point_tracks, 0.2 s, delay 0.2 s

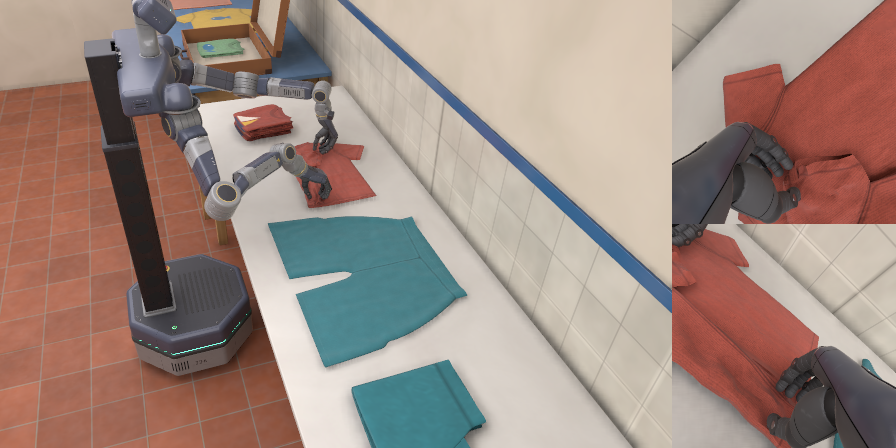R -74 -106 2078, 1 78 63, 92 -25 30, 27, tips 15 26 124, 21 68 125, 4 68 125, -13 68 122, -27 71 110. L -67 -297 2314, -52 76 38, -79 -27 -55, 21, tips 15 -29 124, 21 -65 125, 4 -64 126, -12 -65 122, -28 -67 110. Base. Camera 1226, 1 -79 -62
0: (313.3, 164.9, 2.002)
1: (308.2, 194.7, 2.071)
2: (320.4, 191.6, 2.085)
3: (0.015, 0.026, 0.124)
4: (0.021, 0.068, 0.125)
5: (0.004, 0.068, 0.125)
6: (-0.013, 0.068, 0.122)
7: (-0.027, 0.071, 0.110)
10: (334.0, 123.2, 2.269)
11: (314.0, 146.4, 2.303)
12: (322.3, 150.0, 2.325)
13: (0.015, -0.029, 0.124)
14: (0.021, -0.065, 0.125)
15: (0.004, -0.064, 0.126)
16: (-0.012, -0.065, 0.122)
17: (-0.028, -0.067, 0.110)
base: (0.000, 0.000, 0.000)

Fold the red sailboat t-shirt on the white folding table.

0: (313.9, 162.9, 2.000)
1: (308.8, 193.0, 2.068)
2: (321.7, 189.7, 2.082)
3: (0.015, 0.024, 0.124)
4: (0.021, 0.069, 0.125)
7: (-0.028, 0.071, 0.110)
10: (334.6, 121.7, 2.266)
11: (315.6, 145.7, 2.304)
12: (324.5, 148.9, 2.327)
13: (0.015, -0.028, 0.125)
14: (0.021, -0.066, 0.125)
15: (0.004, -0.066, 0.126)
16: (-0.013, -0.066, 0.122)
17: (-0.028, -0.069, 0.110)
